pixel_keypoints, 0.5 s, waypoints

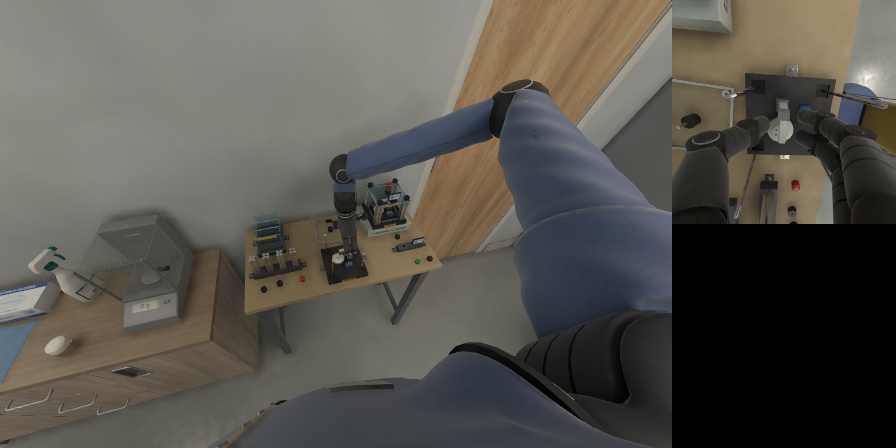R 46 90 929, 6 69 72, 25 69 -68, 34, tips 0 -30 176, 15 27 178, -15 26 178. Base. Head -14 48. Camera 860, 0 -66 -75

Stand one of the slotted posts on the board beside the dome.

R490483420491508434495526421t500496500i500505500m500506500 B500500500 E500500
